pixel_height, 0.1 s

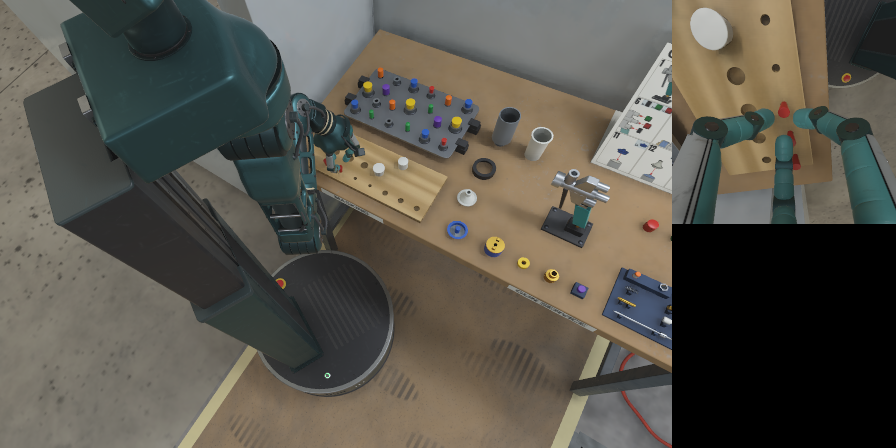R -111 925 625, 0 100 1, -96 0 -27, 22, tips 0 -20 152, 17 10 153, -17 10 152. Base. Camera 981, -11 90 42, 99 13 0

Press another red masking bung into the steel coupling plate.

R338163034500500500501t500500500i500499500m500500500 B500500500
